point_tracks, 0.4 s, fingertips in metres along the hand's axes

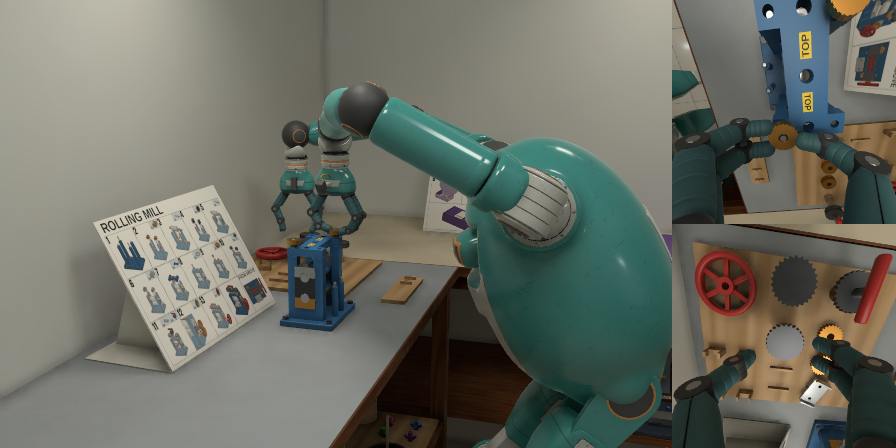R -97 5 2067, 1 98 22, 99 2 -15, 62, tips 0 -40 145, 12 39 146, -12 39 146. L 0 22 1734, 1 98 22, -88 -9 46, 19, tips 0 19 129, 12 -18 130, -12 -16 130. Base. Camera 1369, -1 -98 -22
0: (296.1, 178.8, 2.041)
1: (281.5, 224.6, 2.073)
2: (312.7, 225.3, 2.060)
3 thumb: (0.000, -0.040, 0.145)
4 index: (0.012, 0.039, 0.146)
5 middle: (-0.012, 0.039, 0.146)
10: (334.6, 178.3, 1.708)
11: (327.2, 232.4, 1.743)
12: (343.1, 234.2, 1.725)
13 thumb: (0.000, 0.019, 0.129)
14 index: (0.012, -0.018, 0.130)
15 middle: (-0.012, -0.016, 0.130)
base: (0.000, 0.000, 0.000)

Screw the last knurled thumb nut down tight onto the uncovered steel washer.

0: (296.1, 178.7, 2.041)
1: (281.4, 224.5, 2.073)
2: (312.8, 225.2, 2.060)
10: (334.2, 178.6, 1.706)
11: (333.8, 232.5, 1.743)
12: (335.3, 234.9, 1.720)
13 thumb: (0.000, 0.012, 0.126)
14 index: (0.012, -0.011, 0.127)
15 middle: (-0.012, -0.012, 0.129)
